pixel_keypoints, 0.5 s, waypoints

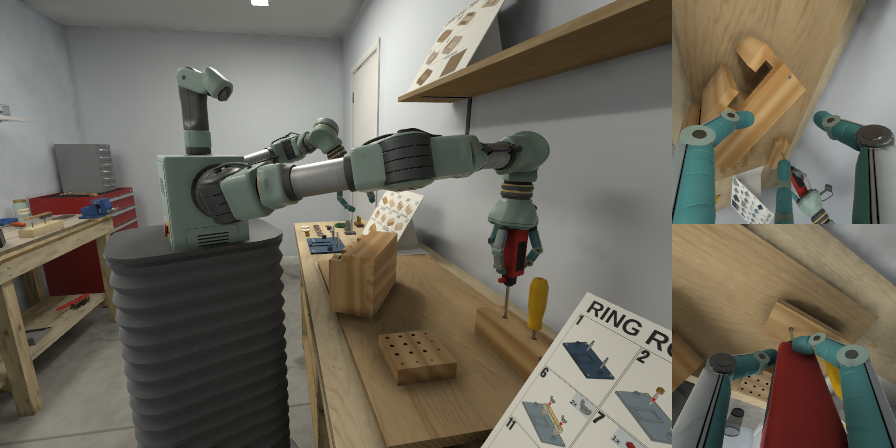R 373 90 714, -3 98 22, 16 22 -96, 31, tips 0 -15 143, 28 3 142, -21 17 145. L 90 -74 1019, 53 84 13, 52 -44 73, 76, tips 0 46 146, 40 -23 147, -40 -23 147. Base. Camera 462, -1 -97 -22

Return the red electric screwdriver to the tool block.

R673515515660587505670597527t500532474i458488470m544469456 L509414500534456497521471504t500500500i500500500m500499500 B500500500
